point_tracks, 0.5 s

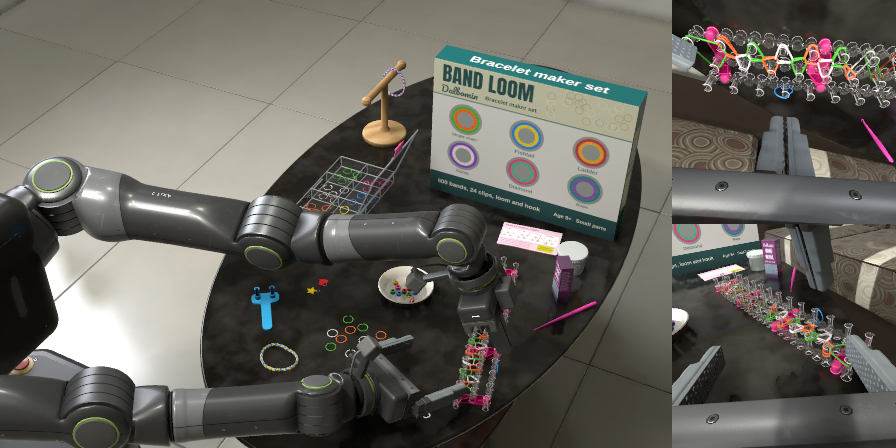R 141 212 1452, 80 -17 58, 58 50 -65, 110. L 247 176 1446, 38 78 50, 27 -61 74, 2. Camera 1123, -3 -77 -63
0: (366.8, 387.4, 1.383)
1: (402.4, 340.6, 1.494)
2: (458.4, 392.3, 1.410)
10: (477.1, 281.3, 1.386)
11: (502.9, 336.4, 1.455)
12: (500.7, 346.9, 1.438)

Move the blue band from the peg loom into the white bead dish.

0: (366.8, 387.4, 1.383)
1: (402.2, 340.6, 1.495)
2: (458.2, 392.6, 1.411)
10: (477.3, 280.2, 1.392)
11: (504.1, 337.1, 1.457)
12: (497.7, 350.2, 1.437)
